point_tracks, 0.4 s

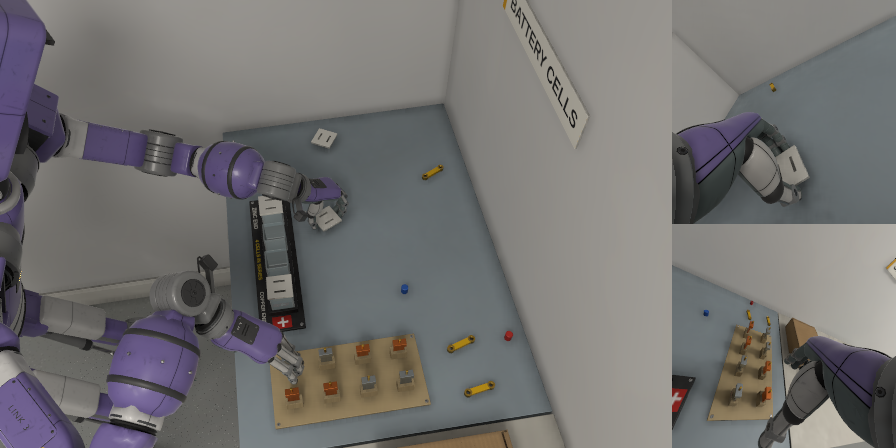R -121 228 1072, 4 58 82, 96 21 -19, 96, tips 15 -12 123, 21 106 124, 4 106 125, -13 107 122. L -20 -16 1441, 4 58 81, -81 49 -31, 50, tips 15 -11 125, 24 -77 125, 6 -76 125, -10 -40 66. Base. Camera 1179, -4 -58 -82
0: (255.1, 324.0, 0.974)
1: (234.0, 346.4, 1.083)
2: (296.7, 363.4, 1.061)
3: (0.015, -0.012, 0.123)
4: (0.021, 0.106, 0.124)
5: (0.004, 0.106, 0.125)
6: (-0.013, 0.107, 0.122)
10: (323.7, 183.3, 1.344)
11: (314.1, 223.4, 1.430)
12: (338.8, 208.6, 1.452)
13: (0.015, -0.011, 0.125)
14: (0.024, -0.077, 0.125)
15: (0.006, -0.076, 0.125)
16: (-0.010, -0.040, 0.066)
base: (0.000, 0.000, 0.000)

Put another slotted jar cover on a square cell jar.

0: (255.2, 324.0, 0.974)
1: (234.1, 346.3, 1.083)
2: (296.8, 363.4, 1.061)
10: (323.1, 180.2, 1.335)
11: (316.6, 218.8, 1.424)
12: (335.1, 207.8, 1.441)
13: (0.016, -0.031, 0.122)
14: (0.023, -0.067, 0.124)
15: (0.006, -0.068, 0.124)
16: (-0.010, -0.040, 0.061)
